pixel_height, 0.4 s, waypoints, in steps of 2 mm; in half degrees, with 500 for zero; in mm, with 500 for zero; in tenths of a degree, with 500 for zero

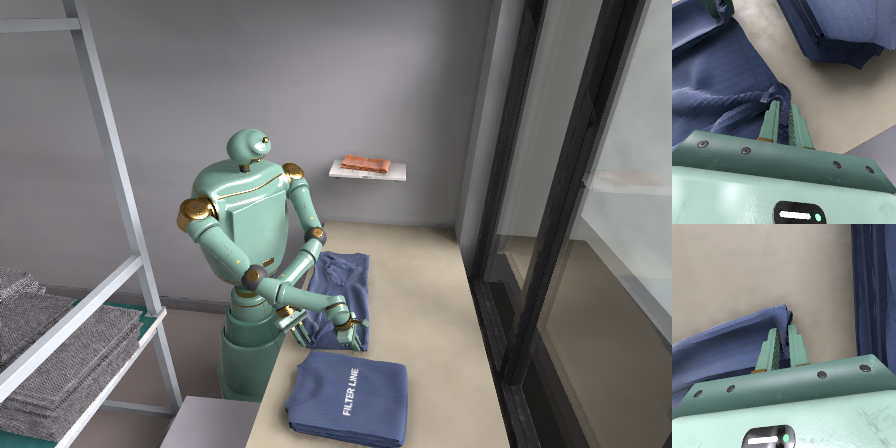R 82 1059 1064, 38 92 10, -18 18 -97, 14. L -106 1059 1084, 51 79 -34, -72 18 -67, 14. Base. Camera 1877, 0 47 88, 100 -1 0

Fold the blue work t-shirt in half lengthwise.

R356345407500500501493 L305341407500500501493 B500500500
